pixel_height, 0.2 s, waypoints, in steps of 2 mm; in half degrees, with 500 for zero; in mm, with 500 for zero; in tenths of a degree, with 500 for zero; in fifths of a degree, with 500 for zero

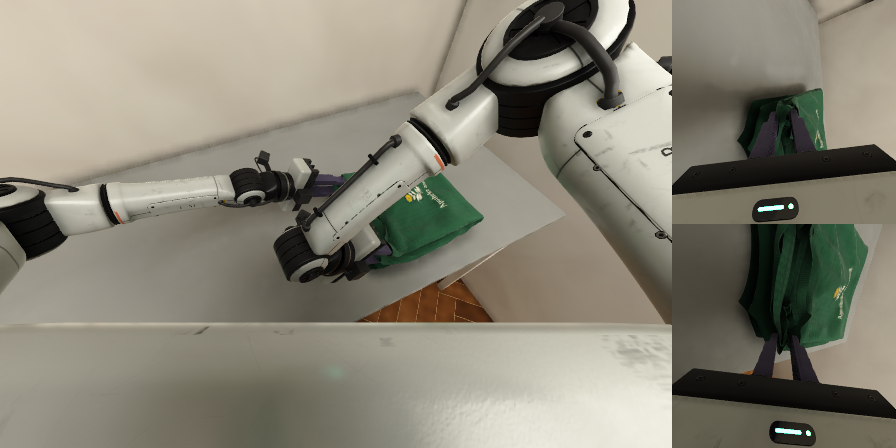R 101 473 214, 57 75 34, 68 -66 31, 24. L 7 477 424, 72 51 47, 47 -86 21, 24. Base. Head 0 58. Camera 1350, 0 85 53, 100 0 0

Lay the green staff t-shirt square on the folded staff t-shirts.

R375255439498500505500 L334185437499500502500 B500500500
